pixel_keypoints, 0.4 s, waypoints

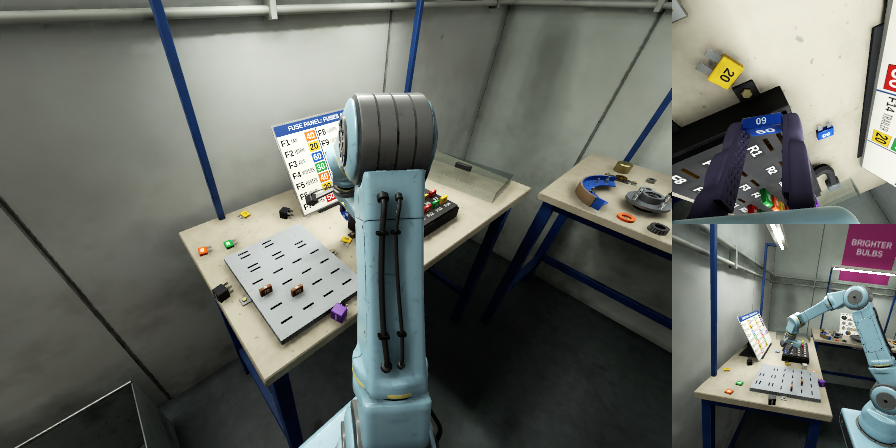R 22 -40 816, -1 56 83, -55 -69 46, 28. Base. Head -38 38. Camera 561, 0 -78 -62

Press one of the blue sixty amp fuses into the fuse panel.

R558428510537473510536465497 B500500501 E501500
